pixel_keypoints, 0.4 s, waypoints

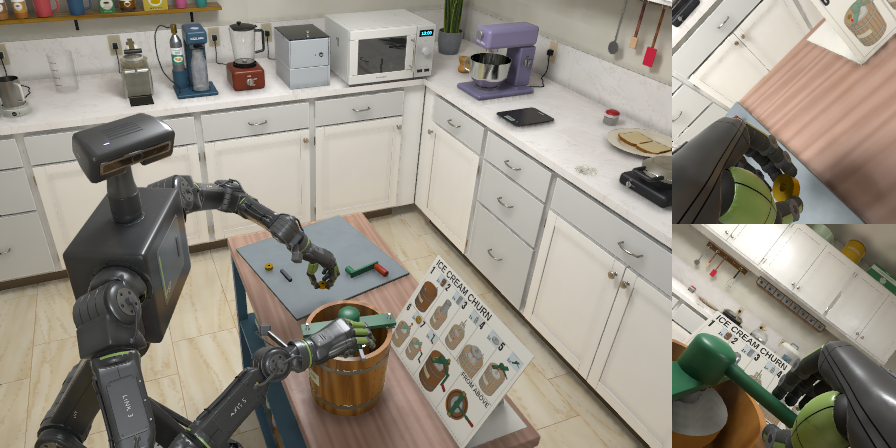R 46 265 1272, 59 41 69, 61 -79 -6, 25, tips 15 26 124, 21 64 126, 4 67 126, -12 68 122, -27 72 110. L -39 178 1697, -2 85 53, -98 10 -18, 18, tips 14 -30 124, 22 -62 125, 5 -65 125, -12 -57 122, -28 -59 109. Base. Camera 1946, 1 -84 -54

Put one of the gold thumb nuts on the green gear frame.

R487655500515686500525669500t500506500i500497499m500490500r500492500l500492500 L511527454505580457513578456t504482494i499511496m499506498r500500500l500499500 B500500500
